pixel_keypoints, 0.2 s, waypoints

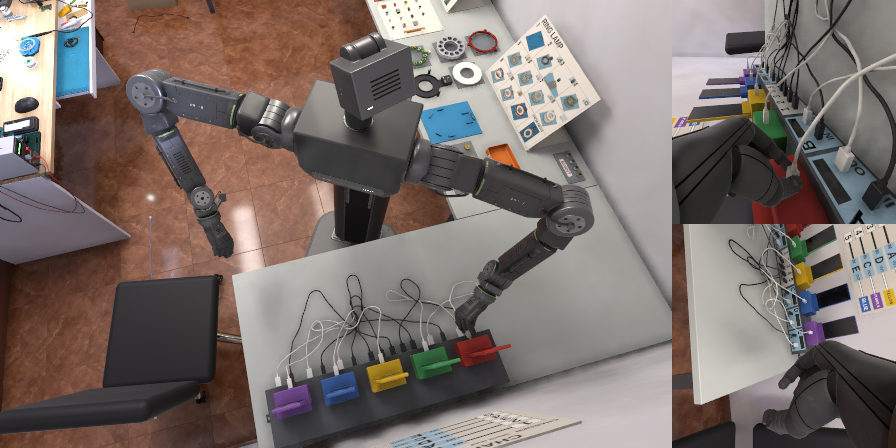R -355 86 1196, -28 64 72, 74 62 -26, 15, tips 13 20 105, 13 59 105, 6 37 62, -8 34 55, -18 33 50. L 401 323 1176, 16 91 37, 97 -21 10, 2, tips 15 -29 104, 13 -50 105, 6 -37 54, -8 -36 48, -18 -34 44. Base. Camera 2103, -1 -38 -93

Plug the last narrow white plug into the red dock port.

R389503500t500500500i500500500m500500499r500500500l500500499 L627607499631655499627657500t499487496i502514495m500500500r500500500l500499499 B500500500
